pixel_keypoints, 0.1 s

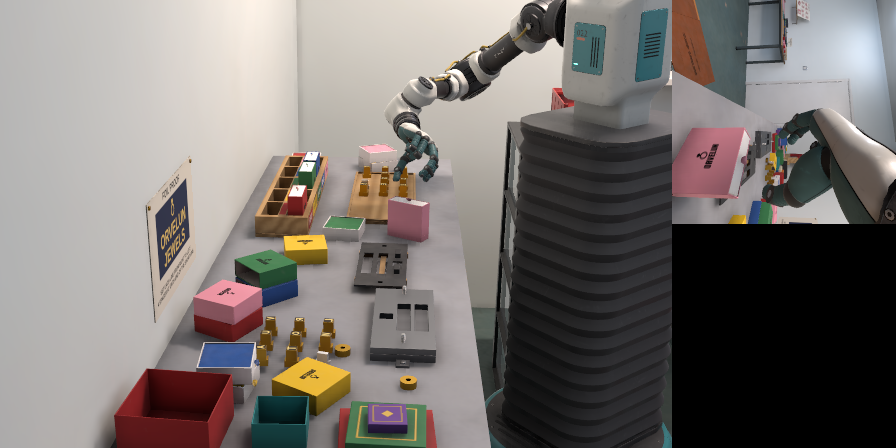R 173 -112 2058, -38 81 -44, 73 -3 -68, 65, tips 15 7 125, 24 86 126, 6 87 125, -10 40 66, -22 39 60. Base. Camera 738, 0 -94 -34

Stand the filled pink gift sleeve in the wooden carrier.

R587357492561427500585422498t500503500i500498500m500496500r500500500l500500500 B500500500
